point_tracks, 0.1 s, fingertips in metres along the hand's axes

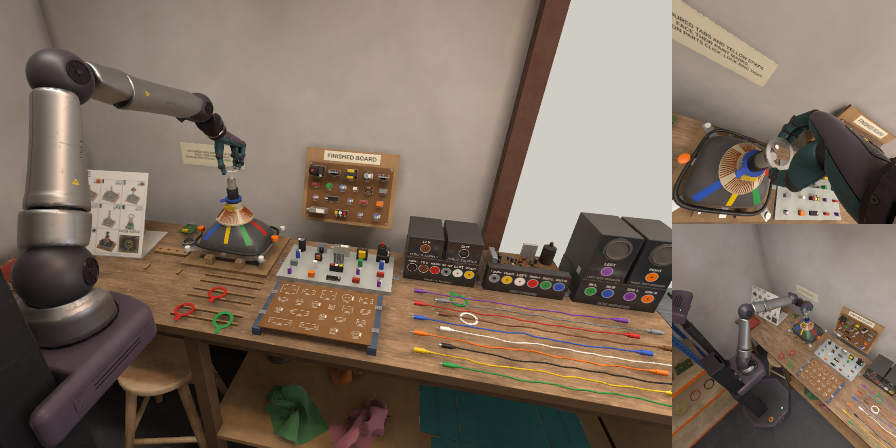R -346 -184 1157, -3 88 47, 44 -41 80, 45, tips 15 16 124, 24 77 125, 6 76 125, -10 42 56, -22 42 51. Base. Camera 708, 3 -89 -46
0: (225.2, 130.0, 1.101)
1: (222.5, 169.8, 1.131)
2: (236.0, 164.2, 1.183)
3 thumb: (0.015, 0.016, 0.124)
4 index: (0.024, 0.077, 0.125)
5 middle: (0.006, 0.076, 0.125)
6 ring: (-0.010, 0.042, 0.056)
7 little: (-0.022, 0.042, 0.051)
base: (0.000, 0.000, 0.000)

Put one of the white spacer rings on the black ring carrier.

0: (226.2, 131.1, 1.106)
1: (224.1, 170.1, 1.139)
2: (234.7, 166.2, 1.180)
3 thumb: (0.016, 0.029, 0.123)
4 index: (0.023, 0.070, 0.124)
5 middle: (0.006, 0.070, 0.123)
6 ring: (-0.011, 0.042, 0.056)
7 little: (-0.021, 0.041, 0.051)
